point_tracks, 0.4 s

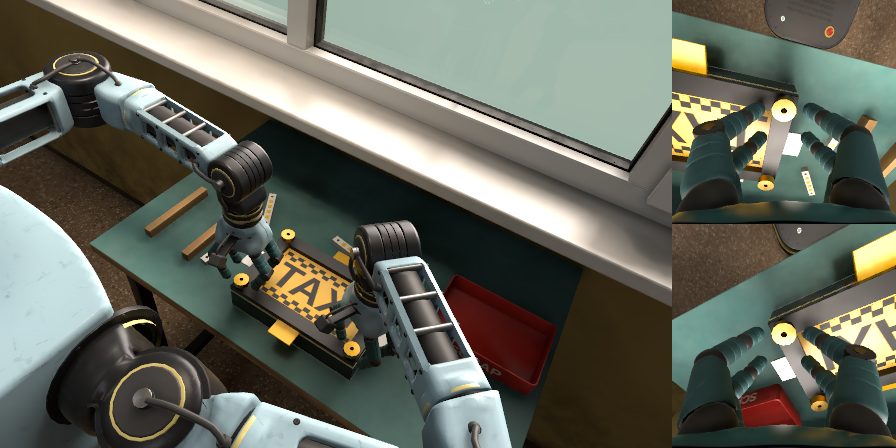R 40 184 738, -10 69 71, -55 -64 54, 40, tips 19 -28 131, 19 28 131, -19 28 131, -19 -28 131. L -154 79 813, -10 69 72, -93 -32 18, 39, tips 19 28 131, 19 -28 131, -19 -28 131, -19 28 131. Base. Camera 731, 10 -69 -72
0: (372.6, 296.1, 0.653)
1: (372.1, 356.0, 0.722)
2: (349.9, 326.4, 0.754)
3: (0.019, -0.028, 0.131)
4: (0.019, 0.028, 0.131)
5: (-0.019, 0.028, 0.131)
6: (-0.019, -0.028, 0.131)
10: (242.4, 220.7, 0.727)
11: (230.1, 263.3, 0.819)
12: (260.8, 275.0, 0.808)
13: (0.019, 0.028, 0.131)
14: (0.019, -0.028, 0.131)
15: (-0.019, -0.028, 0.131)
16: (-0.019, 0.028, 0.131)
base: (0.000, 0.000, 0.000)

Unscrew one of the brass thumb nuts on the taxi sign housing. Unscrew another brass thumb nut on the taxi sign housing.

0: (372.2, 295.0, 0.654)
1: (367.9, 348.2, 0.730)
2: (352.8, 331.6, 0.748)
3: (0.019, -0.020, 0.131)
4: (0.019, 0.021, 0.131)
5: (-0.019, 0.021, 0.131)
6: (-0.019, -0.020, 0.131)
10: (242.0, 220.4, 0.728)
11: (235.7, 266.3, 0.815)
12: (253.8, 271.4, 0.812)
13: (0.019, 0.019, 0.131)
14: (0.019, -0.019, 0.131)
15: (-0.019, -0.019, 0.131)
16: (-0.019, 0.019, 0.131)
